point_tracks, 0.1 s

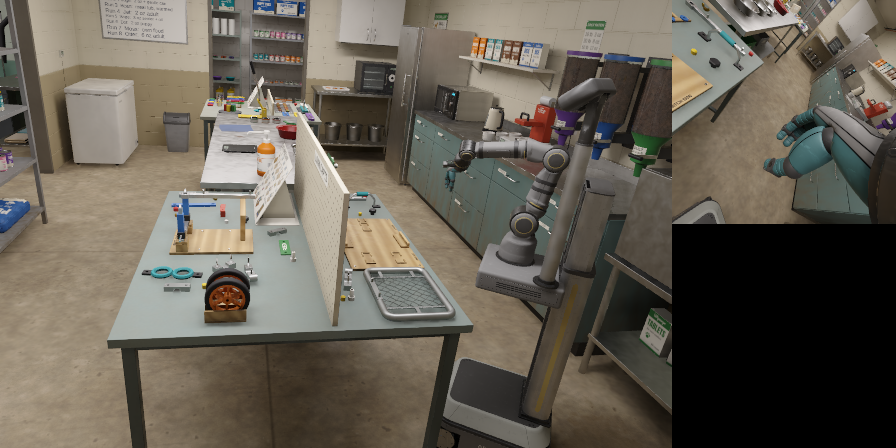R 476 -153 2024, -8 92 39, -4 -39 92, 31, tips 13 17 105, 18 61 105, 3 61 105. Base. Camera 831, 8 -92 -38
0: (453.3, 158.8, 1.977)
1: (450.0, 188.5, 2.000)
2: (446.8, 184.6, 2.047)
3: (0.013, 0.017, 0.105)
4: (0.018, 0.061, 0.105)
5: (0.003, 0.061, 0.105)
base: (0.000, 0.000, 0.000)

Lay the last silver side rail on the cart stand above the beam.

0: (453.2, 158.8, 1.978)
1: (449.9, 188.5, 2.001)
2: (446.8, 184.6, 2.047)
3: (0.013, 0.018, 0.105)
base: (0.041, -0.050, 0.025)
